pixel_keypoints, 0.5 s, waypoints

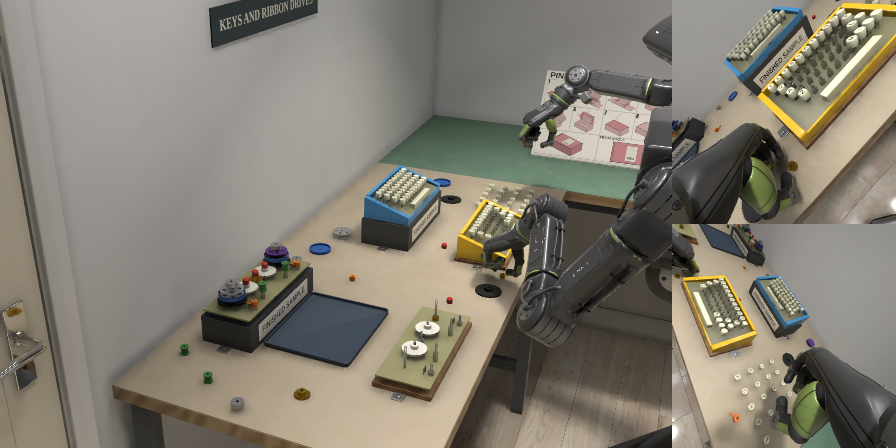R 563 -211 2148, -1 91 41, -99 4 -11, 10, tips 17 29 106, 17 65 108, 6 43 74, -10 40 66, -21 39 59. L 392 121 1814, 0 92 40, 78 25 -57, 10, tips 17 -29 106, 18 -65 108, 6 -43 74, -10 -41 66, -21 -39 60. Base. Camera 1687, 0 -91 -41

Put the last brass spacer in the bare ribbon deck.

R702326500703387500691388500t500500500i500500500m500500500r500500500l501500500 L667507504669578502656572505t500503500i500497500m500500500r500500500l501500499 B500500500
